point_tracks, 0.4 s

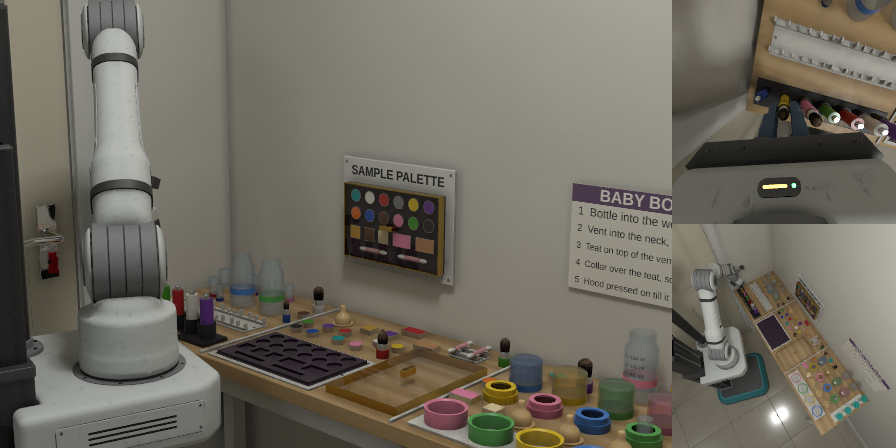R -401 80 2017, 9 92 39, 92 8 -39, 17. Base. Camera 613, 0 -98 -21
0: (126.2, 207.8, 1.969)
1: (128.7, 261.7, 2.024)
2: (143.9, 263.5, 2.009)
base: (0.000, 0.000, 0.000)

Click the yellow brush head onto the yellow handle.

0: (126.5, 211.3, 1.971)
1: (132.4, 265.4, 2.022)
2: (140.7, 266.4, 2.014)
